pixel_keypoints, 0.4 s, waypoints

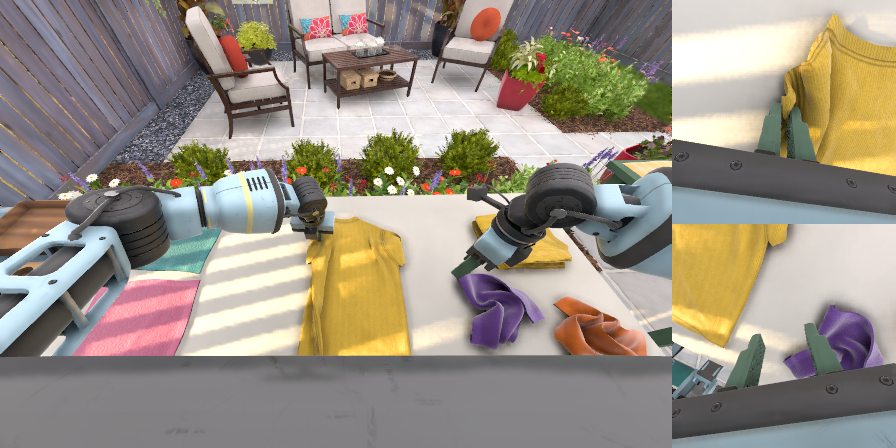R 271 87 478, -18 61 77, 75 -42 51, 46. L -59 39 693, 1 47 88, 100 7 -5, 8. Base. Head 0 52. Camera 1363, 0 -62 -78

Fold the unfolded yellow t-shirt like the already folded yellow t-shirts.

R671511501 L476489503482519503476518502 B500500500 E501500
